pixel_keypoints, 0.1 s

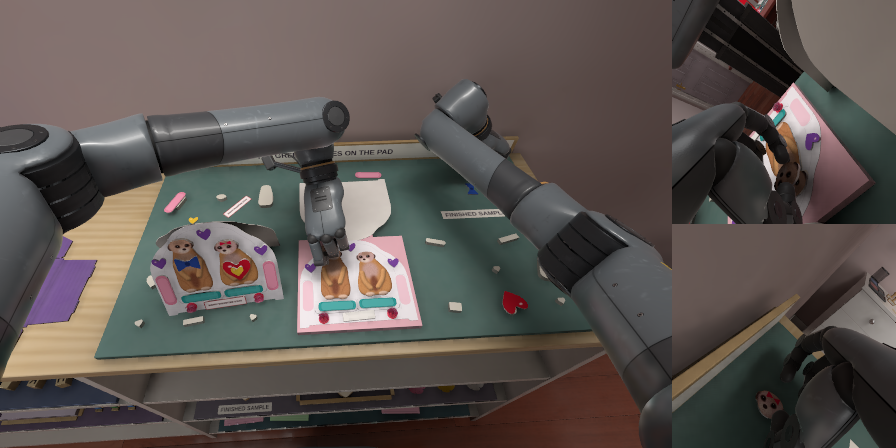R 332 -129 782, 0 63 77, 97 -18 14, 17, tips 17 23 108, 26 70 109, 6 44 75, -13 41 67. L -11 49 617, 23 65 73, -4 -74 67, 10, tips 17 -27 108, 25 -63 110, 6 -44 68, -13 -41 61. Base. Camera 554, 0 -63 -77

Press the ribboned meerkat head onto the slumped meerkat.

R656353500630420500646415501t500500501i500500500m500500500r500500500 L475472500493532495494544506t501498499i500504498m500500499r500500500 B500500500
